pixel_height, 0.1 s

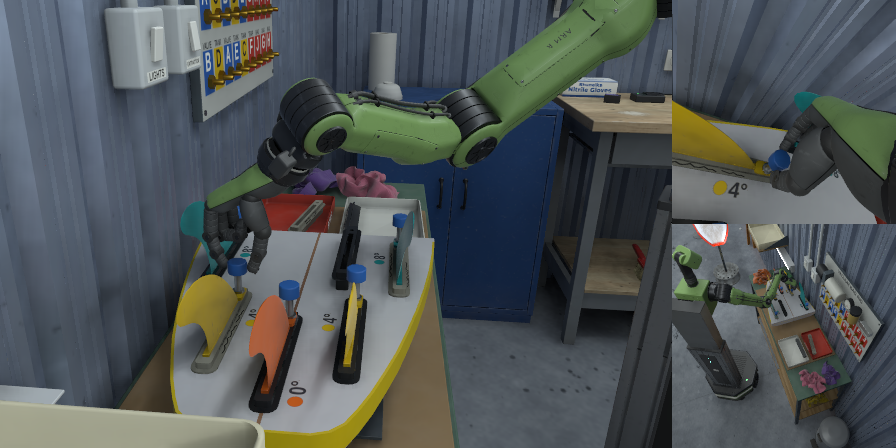R -123 327 703, 0 100 0, -92 0 38, 16, tips 14 26 124, 17 69 125, 7 44 70, -10 41 63. Base. Camera 485, 0 36 93, 100 -1 0

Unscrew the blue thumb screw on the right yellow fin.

R237260158500500500484t502511499i499489499m500500500r500500500 B500500500
